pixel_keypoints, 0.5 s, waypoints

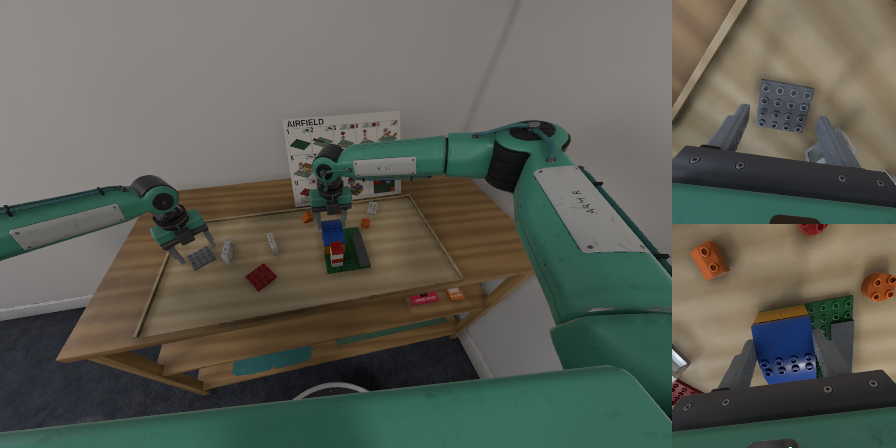R -15 -2 689, 0 70 72, 99 -12 12, 62. L -404 79 651, 0 69 72, 74 -49 47, 77. Base. Camera 570, 0 -69 -73

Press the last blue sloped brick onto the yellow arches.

R494462529484508527505504525 L340496502 B500500500
